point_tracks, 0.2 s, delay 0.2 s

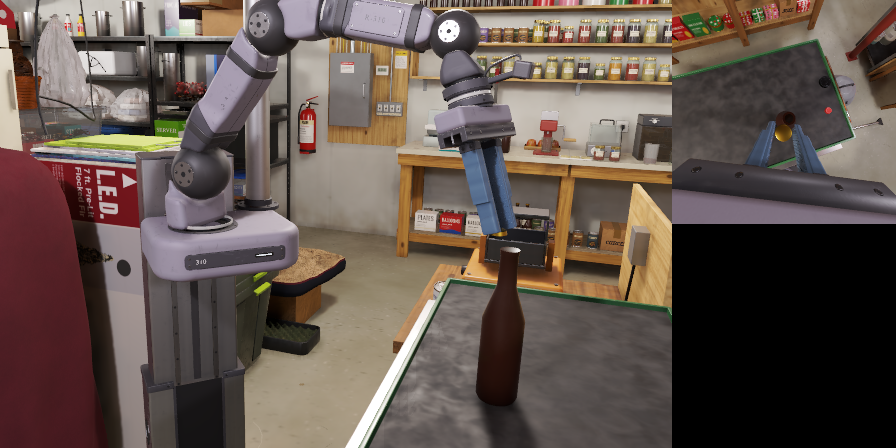R 230 -1 833, 23 97 -1, -71 16 -68, 33. Camera 458, 2 -97 -25
0: (478.3, 139.7, 0.834)
1: (507.2, 219.2, 0.851)
2: (487.6, 225.2, 0.815)

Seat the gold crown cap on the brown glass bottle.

0: (479.3, 143.1, 0.829)
1: (506.8, 223.4, 0.843)
2: (490.9, 228.5, 0.813)
